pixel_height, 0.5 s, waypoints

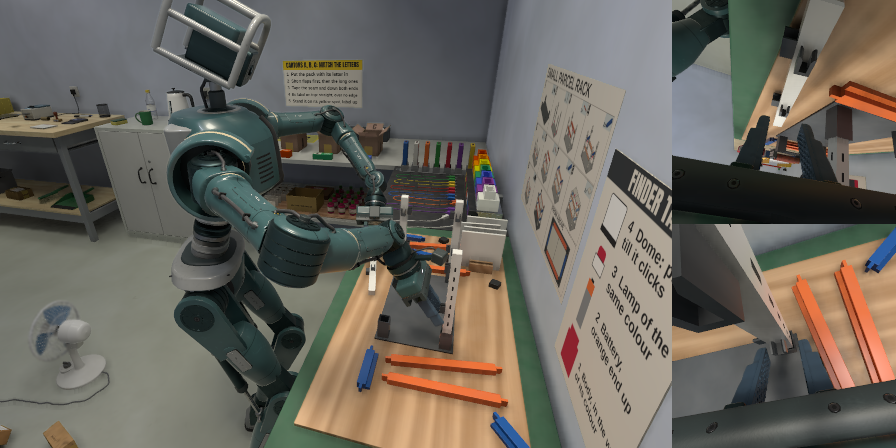R 206 545 645, 54 82 -17, -31 1 -95, 33. L 98 568 982, -9 71 -70, 99 0 -12, 33. Base. Camera 645, -1 45 89, 100 3 0

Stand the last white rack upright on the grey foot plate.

R401312115520565494508 L372247070500500500500 B500500500
